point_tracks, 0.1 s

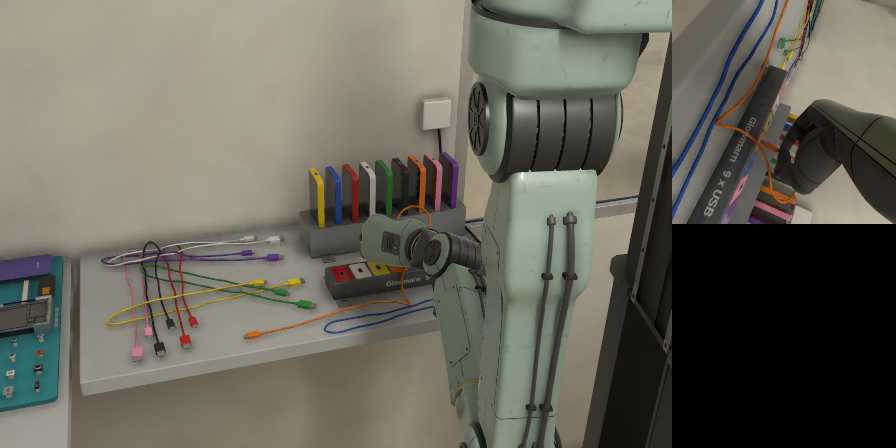R 109 30 1393, 25 -11 96, -96 -13 24, 0, tips 23 48 130, 25 62 131, 8 54 75, -14 52 67. Camera 1612, -1 -88 -47
0: (383.0, 249.4, 1.278)
1: (401.4, 240.5, 1.391)
2: (390.5, 239.0, 1.396)
3: (0.023, 0.048, 0.130)
4: (0.025, 0.062, 0.131)
5: (0.008, 0.054, 0.075)
6: (-0.014, 0.052, 0.067)

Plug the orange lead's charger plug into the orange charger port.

0: (383.5, 251.9, 1.279)
1: (401.8, 242.7, 1.392)
2: (390.8, 241.2, 1.397)
3: (0.025, 0.064, 0.121)
4: (0.028, 0.047, 0.121)
5: (0.008, 0.054, 0.074)
